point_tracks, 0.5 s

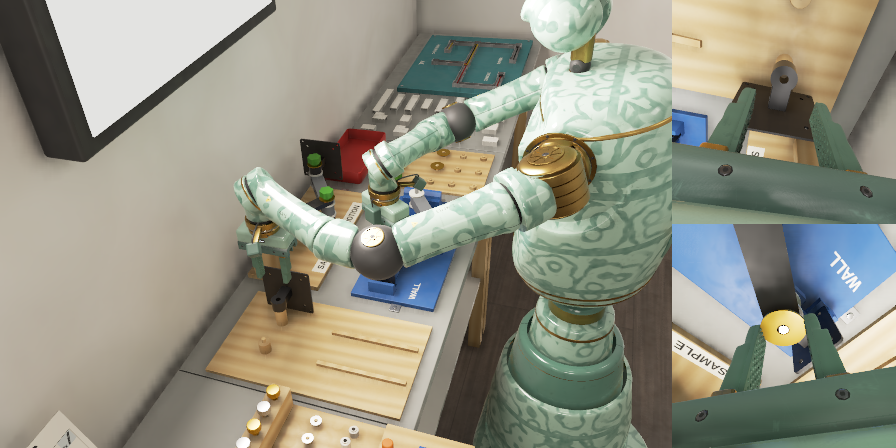R 115 41 1474, 8 80 59, 58 44 -68, 36. L -131 104 1362, 9 80 59, -93 -15 34, 50. Base. Camera 1018, -8 -80 -59
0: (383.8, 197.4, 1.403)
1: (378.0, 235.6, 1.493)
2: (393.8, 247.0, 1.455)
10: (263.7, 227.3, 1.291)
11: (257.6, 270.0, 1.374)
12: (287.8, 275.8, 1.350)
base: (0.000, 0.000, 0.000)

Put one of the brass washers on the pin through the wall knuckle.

0: (384.6, 200.1, 1.408)
1: (379.7, 239.0, 1.494)
2: (392.6, 248.5, 1.463)
10: (263.8, 227.4, 1.290)
11: (257.6, 270.1, 1.373)
12: (287.8, 275.9, 1.350)
